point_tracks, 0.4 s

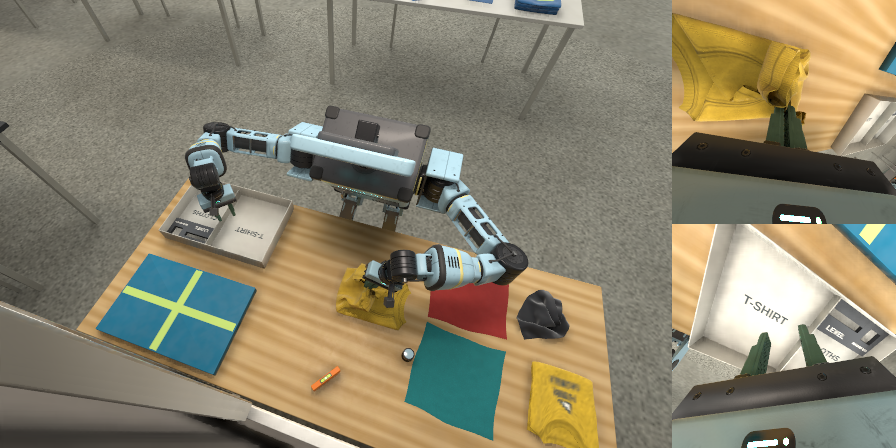R -392 -33 1185, 3 55 84, -90 38 -22, 40. L 106 195 1064, -36 40 85, -89 -43 -17, 3. Base. Camera 1136, -2 -54 -84
0: (213.8, 192.9, 1.085)
1: (233.1, 210.7, 1.192)
2: (216.9, 217.0, 1.179)
10: (386.5, 273.7, 0.962)
11: (365.0, 282.3, 1.062)
12: (371.4, 285.2, 1.066)
base: (0.000, 0.000, 0.000)

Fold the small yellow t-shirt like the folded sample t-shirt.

10: (399.9, 282.1, 0.985)
11: (376.1, 288.9, 1.083)
12: (381.4, 291.5, 1.088)
